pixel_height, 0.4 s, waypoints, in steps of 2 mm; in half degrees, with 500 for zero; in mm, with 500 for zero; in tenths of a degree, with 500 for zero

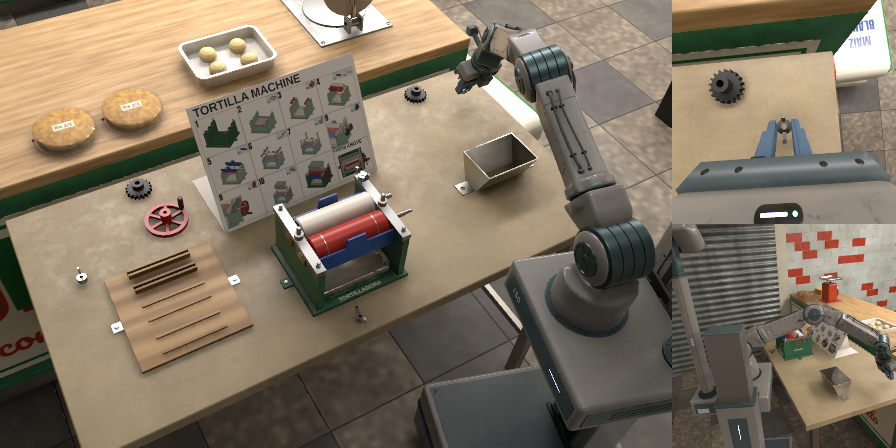R 397 1229 1537, -19 93 33, 87 1 49, 20. Base. Camera 2103, 3 76 65, 100 -4 0

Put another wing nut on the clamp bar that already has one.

R454106459500500499480 B500500500
